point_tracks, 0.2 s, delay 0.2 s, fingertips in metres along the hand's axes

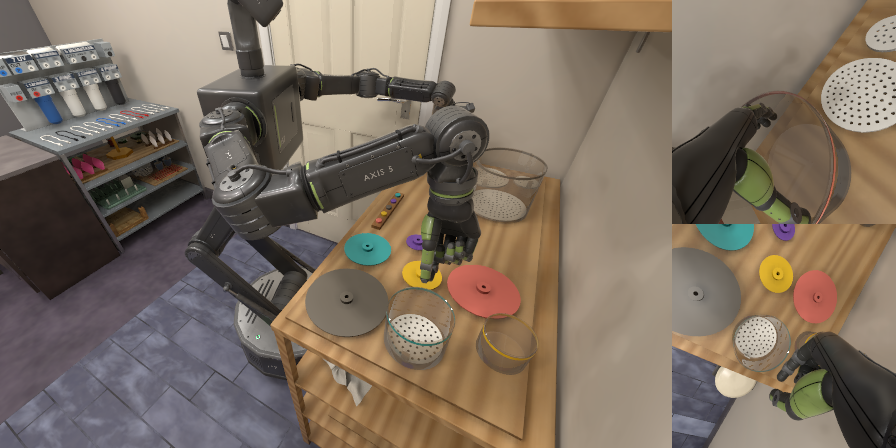R 153 81 504, -23 97 6, 55 8 83, 4, tips 16 33 124, 16 60 125, 7 44 74, -10 40 66, -22 39 59. L 442 -306 1203, -7 83 56, -77 31 -55, 96, tips 13 15 120, 21 -122 114, 4 -120 115, -12 -124 110, -28 -117 92. Base. Camera 635, -3 -78 -62
0: (447.1, 201.2, 0.496)
1: (426.0, 273.0, 0.494)
2: (430.3, 272.2, 0.514)
3 thumb: (0.016, 0.033, 0.124)
4 index: (0.016, 0.060, 0.125)
5 middle: (0.007, 0.044, 0.074)
6 ring: (-0.010, 0.040, 0.066)
7 little: (-0.022, 0.039, 0.059)
10: (456.8, 113.2, 1.136)
11: (439.3, 147.3, 1.171)
12: (456.3, 142.2, 1.235)
13 thumb: (0.013, 0.015, 0.120)
14 index: (0.021, -0.122, 0.114)
15 middle: (0.004, -0.120, 0.115)
16 ring: (-0.012, -0.124, 0.110)
17 little: (-0.028, -0.117, 0.092)
base: (0.000, 0.000, 0.000)

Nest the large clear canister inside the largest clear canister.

0: (446.5, 201.0, 0.496)
1: (425.5, 272.8, 0.494)
2: (429.8, 272.0, 0.513)
4 index: (0.016, 0.059, 0.125)
7 little: (-0.021, 0.039, 0.058)
10: (465.0, 91.0, 1.080)
11: (446.0, 127.4, 1.115)
12: (463.9, 123.5, 1.178)
13 thumb: (0.015, 0.029, 0.113)
15 middle: (0.004, -0.124, 0.113)
16 ring: (-0.012, -0.125, 0.109)
17 little: (-0.029, -0.121, 0.088)
